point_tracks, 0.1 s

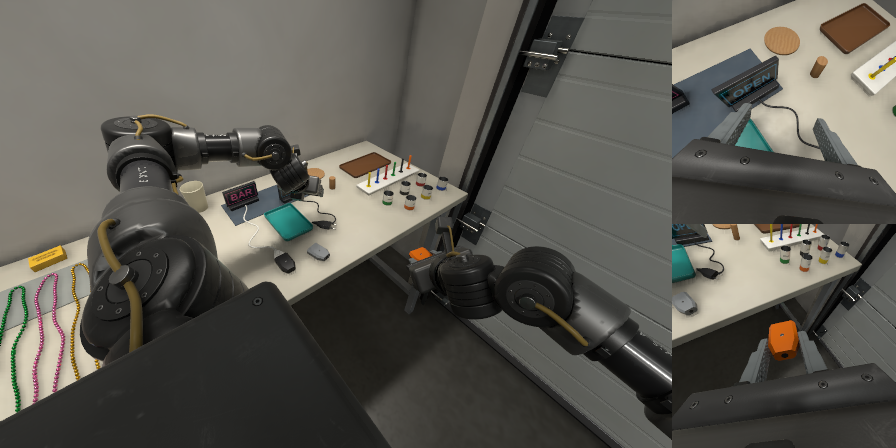R 194 78 606, -1 -5 100, 94 -35 -1, 39. L -94 -103 863, 7 8 99, 98 16 -9, 87. Camera 1370, 0 -75 -66
0: (445.4, 270.9, 0.486)
1: (410.5, 263.4, 0.607)
2: (435.8, 253.9, 0.606)
10: (296.8, 181.0, 0.744)
11: (321.7, 192.6, 0.859)
12: (288.3, 187.4, 0.868)

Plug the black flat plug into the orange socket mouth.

0: (445.5, 270.9, 0.486)
1: (412.7, 262.6, 0.607)
2: (433.8, 254.7, 0.606)
10: (293.0, 181.3, 0.742)
11: (321.4, 195.7, 0.848)
12: (290.8, 187.3, 0.871)
